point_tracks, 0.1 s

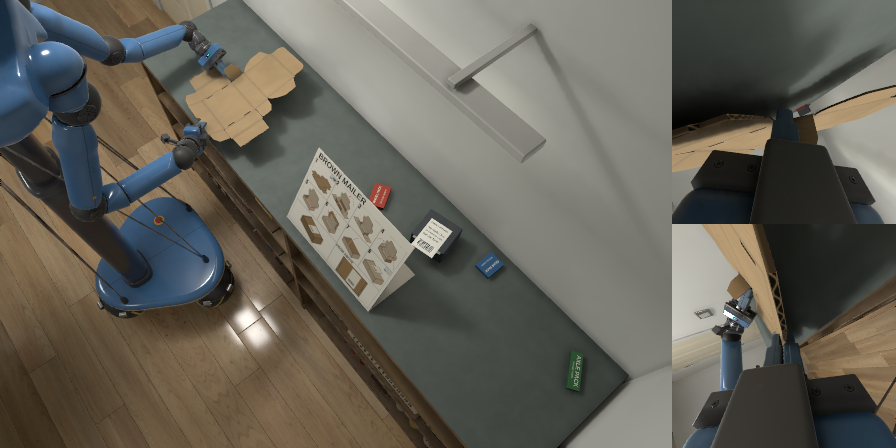R -472 -343 1882, 8 -59 80, -2 80 59, 7. L -397 -557 2016, 68 70 19, 71 -60 -37, 0. Base. Camera 1574, -2 -45 -89
0: (191.1, 141.7, 1.785)
1: (200.8, 122.3, 1.874)
2: (201.8, 129.2, 1.890)
10: (206.8, 51.5, 1.994)
11: (231.7, 74.0, 2.013)
12: (228.3, 77.7, 2.020)
base: (0.000, 0.000, 0.000)

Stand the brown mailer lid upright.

0: (201.4, 137.5, 1.809)
1: (210.8, 120.5, 1.903)
2: (211.4, 125.8, 1.914)
10: (206.6, 52.6, 1.993)
11: (231.2, 75.3, 2.011)
12: (227.7, 79.0, 2.018)
